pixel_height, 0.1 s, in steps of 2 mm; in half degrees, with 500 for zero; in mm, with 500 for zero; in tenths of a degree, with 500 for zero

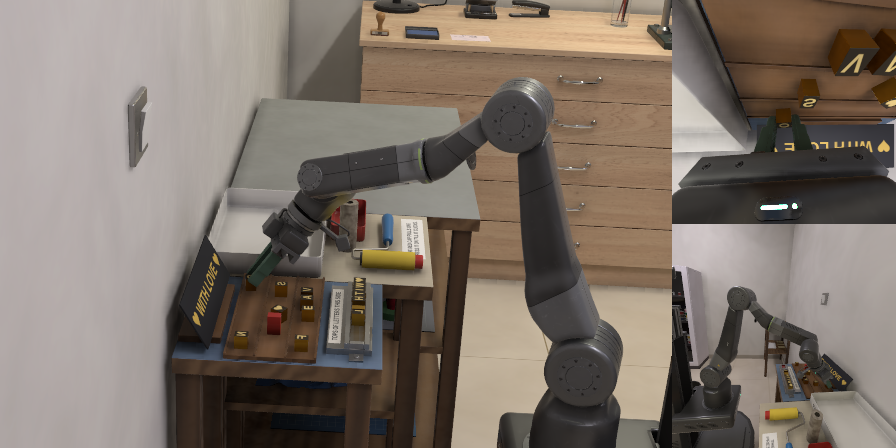R -108 876 1818, -59 80 -7, 12 1 -99, 21. Base. Camera 1711, 2 39 92, 100 -4 0

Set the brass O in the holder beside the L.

R255266426500500500492 B500500500
